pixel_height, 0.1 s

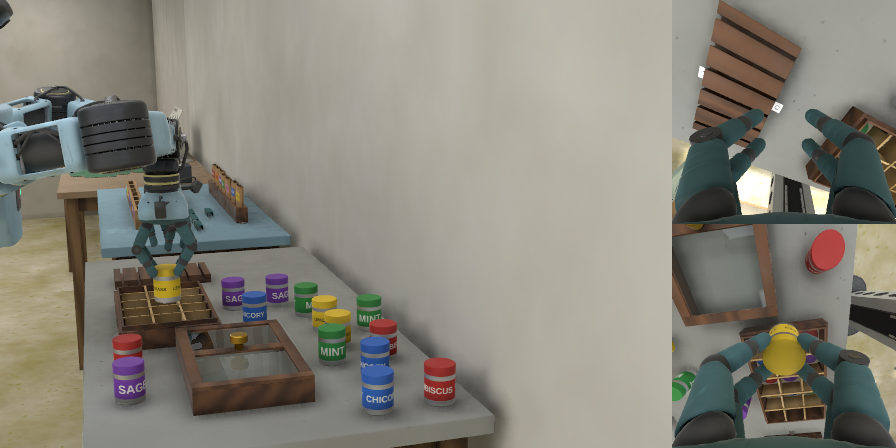R -297 356 1458, 0 100 -2, -99 0 -15, 25, tips 20 -20 130, 19 21 131, -19 21 131, -19 -20 131. L -372 397 1861, 0 100 0, 67 0 -75, 42, tips 19 30 131, 19 -29 131, -19 -29 131, -19 29 131. Base. Camera 502, 0 19 98, 100 1 0

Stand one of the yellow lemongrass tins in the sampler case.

R165269132502486500485t499511496i500481493m500482493r500518493 L167240105500500500501t500500500i500499500m500499500r500501500
